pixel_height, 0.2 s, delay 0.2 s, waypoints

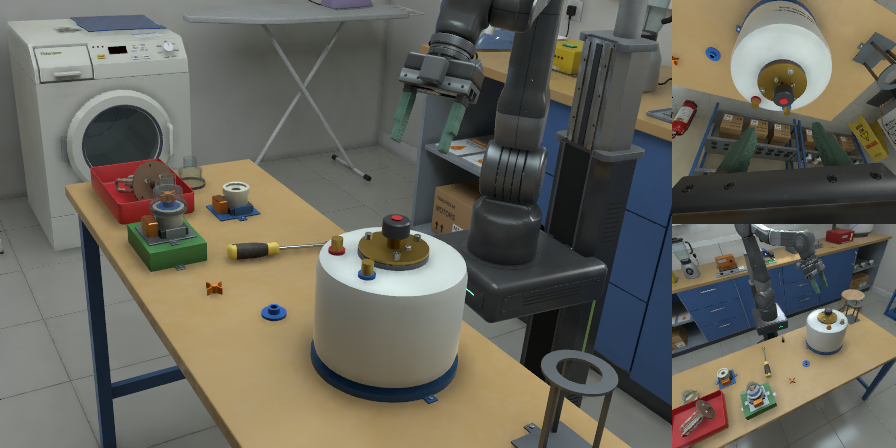R 142 345 1065, -28 86 -42, 84 0 -55, 66. Camera 698, 2 42 91, 100 -5 0

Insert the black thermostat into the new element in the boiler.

done
